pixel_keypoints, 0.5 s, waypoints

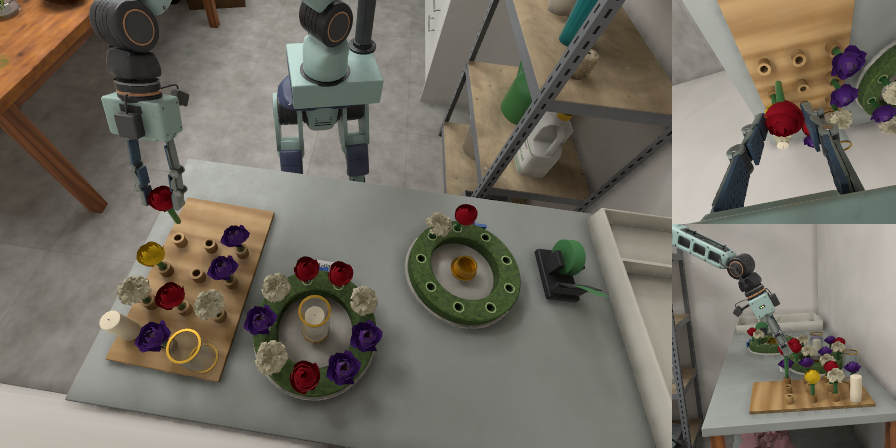R -331 -54 629, -10 83 55, 99 14 -4, 49. Base. Camera 716, 4 -53 -85

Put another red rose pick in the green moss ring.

R395341455388439456423440464 B500500500
